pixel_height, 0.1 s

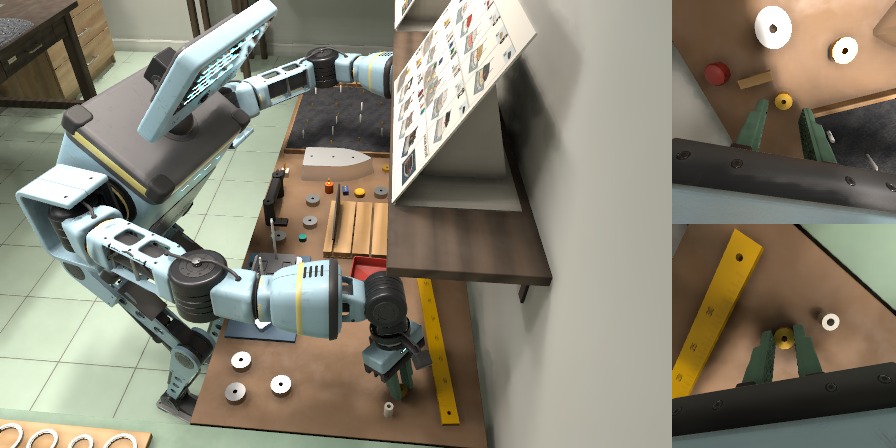R 113 840 526, 19 97 -18, -70 1 -71, 22. L 228 802 1284, 0 100 -1, -82 0 57, 36. Base. Camera 862, -1 65 76, 100 1 0

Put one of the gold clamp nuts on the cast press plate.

R401381035500496501478 L416148060 B500500500
